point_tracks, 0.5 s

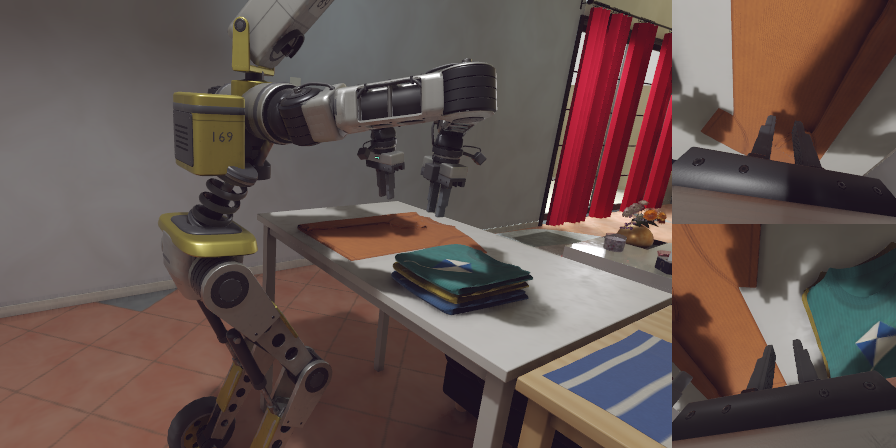R 242 -34 1035, -11 93 35, 40 36 -84, 25. L 141 -86 1192, 10 92 37, -54 -27 80, 24. Base. Camera 1130, 6 -96 -28
0: (444.4, 160.3, 0.993)
1: (429.2, 205.7, 1.054)
2: (440.4, 212.0, 1.016)
10: (383.1, 149.9, 1.147)
11: (380.5, 190.6, 1.209)
12: (390.5, 194.0, 1.174)
base: (0.000, 0.000, 0.000)

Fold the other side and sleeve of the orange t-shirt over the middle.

0: (471.0, 167.1, 1.028)
1: (456.3, 210.7, 1.091)
2: (466.2, 217.0, 1.050)
10: (364.2, 156.9, 1.097)
11: (360.6, 199.5, 1.156)
12: (370.4, 203.3, 1.121)
